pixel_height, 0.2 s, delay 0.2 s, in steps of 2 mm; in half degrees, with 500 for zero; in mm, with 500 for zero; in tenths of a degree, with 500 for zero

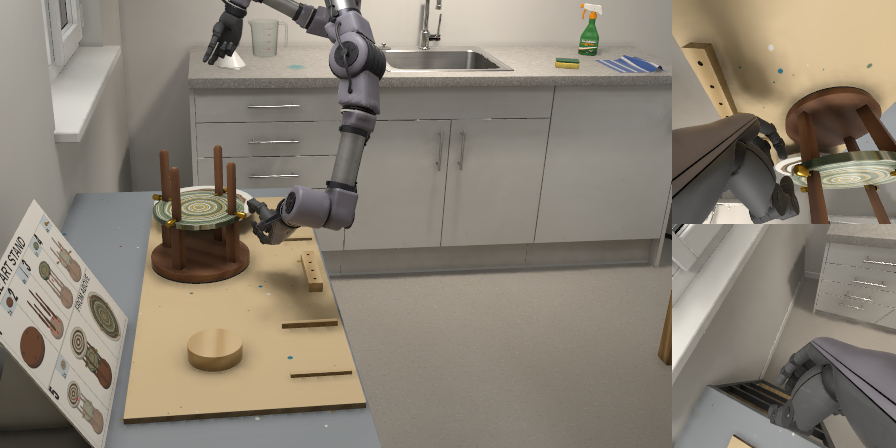R -350 485 2330, -36 65 -67, -20 65 74, 27, tips 16 26 124, 22 68 126, 5 67 125, -11 40 66, -27 38 59. L -162 680 1621, -70 -7 71, -24 -92 -32, 12, tips 16 -26 108, 22 -64 109, 5 -44 74, -11 -40 66, -27 -38 59. Base. Camera 1629, 1 39 92, 100 -3 0

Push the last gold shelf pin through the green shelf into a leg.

R208055572500500500501t500499500i500500500m500500500r500500500l500500500 L239212475500500500499t500498500i500499500m500500500r500500500l500500501 B500500500
